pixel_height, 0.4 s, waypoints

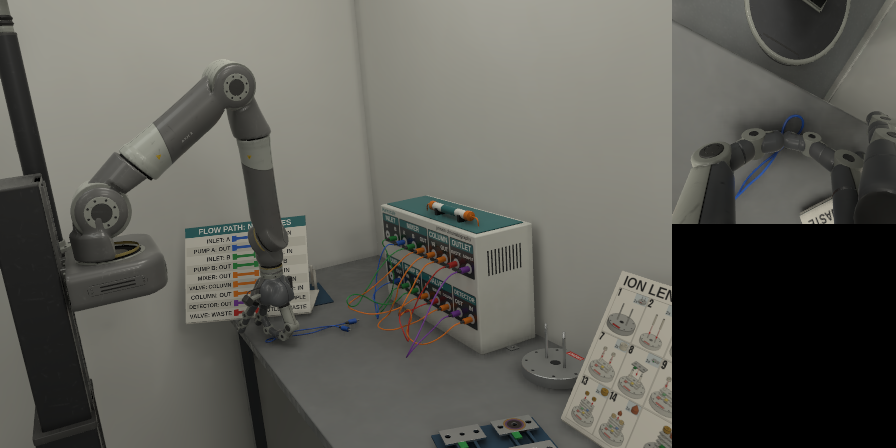R -230 676 1525, -5 100 4, -74 -7 67, 0, tips 0 -11 158, 30 111 168, 0 7 162, -30 110 168. Base. Camera 689, -3 25 97, 99 11 0

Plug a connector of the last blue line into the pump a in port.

R275345017500495500500t500507496i500488507m500486492r500489507 B500500500
